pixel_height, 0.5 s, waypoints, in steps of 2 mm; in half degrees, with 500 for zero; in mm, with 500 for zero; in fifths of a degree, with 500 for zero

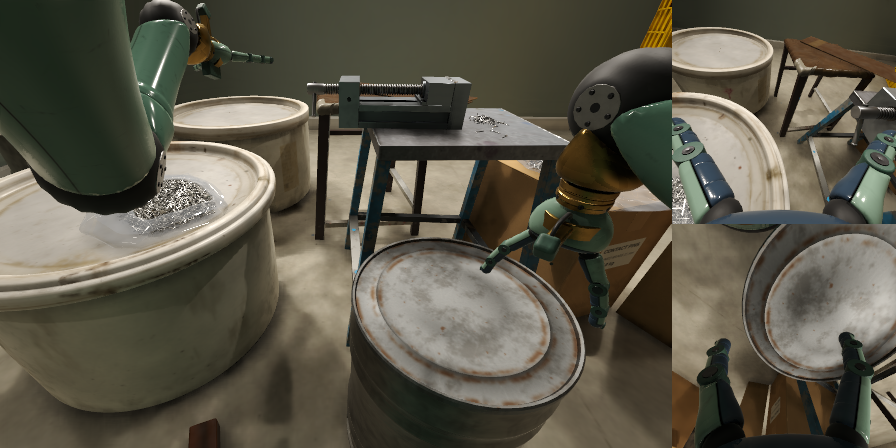R 198 215 213, 0 100 0, -70 0 72, 83, tips 0 -50 96, 0 49 97. L -185 56 624, 18 32 93, 98 -9 -16, 83, tips 0 74 78, 0 -72 81. Head 46 33. Camera 668, 0 54 84, 100 0 0

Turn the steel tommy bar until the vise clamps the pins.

R536288227 L236066305500500500500t500501500i500499499 E500500
